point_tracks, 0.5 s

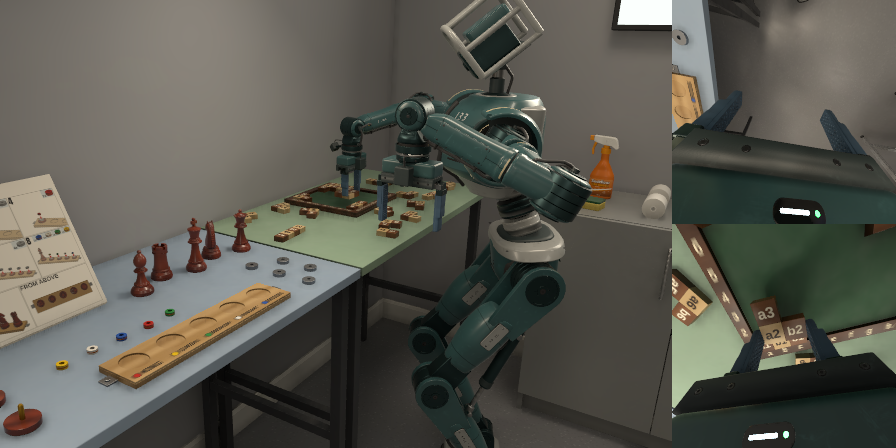R 50 -111 1985, -1 95 31, 57 -25 78, 58. L 146 -9 1201, -2 95 30, 83 18 -52, 110. Base. Camera 1373, 2 -95 -31
0: (350.7, 153.4, 1.947)
1: (343.3, 191.8, 1.954)
2: (356.5, 186.9, 2.015)
10: (411.5, 159.1, 1.165)
11: (438.4, 224.3, 1.167)
12: (379.8, 212.8, 1.235)
base: (0.000, 0.000, 0.000)

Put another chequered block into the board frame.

0: (347.1, 157.3, 1.924)
1: (341.0, 195.8, 1.934)
2: (351.7, 191.3, 1.988)
10: (411.5, 158.8, 1.164)
11: (438.4, 223.9, 1.167)
12: (379.8, 212.5, 1.235)
